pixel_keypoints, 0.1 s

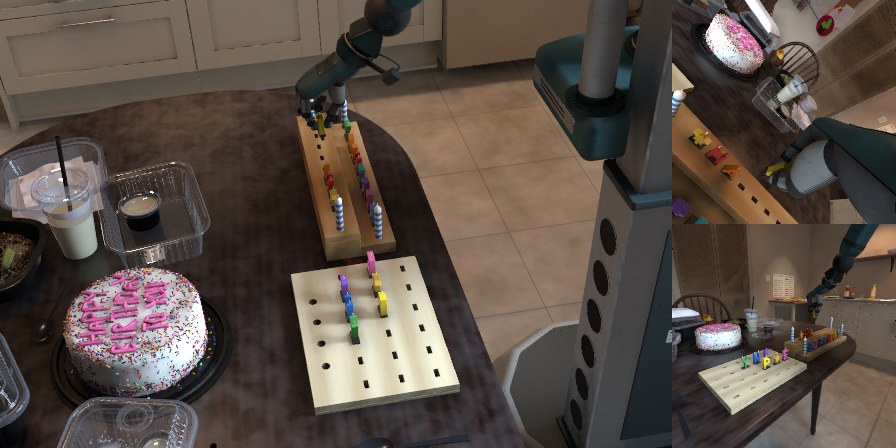R -27 -177 1564, 0 66 75, -99 12 -11, 0, tips 15 35 124, 16 57 126, 7 44 72. Base. Camera 1016, -6 -77 -63

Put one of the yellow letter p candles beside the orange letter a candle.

R487294519489371518481373518t500502499i500498500m500500500 B500500500
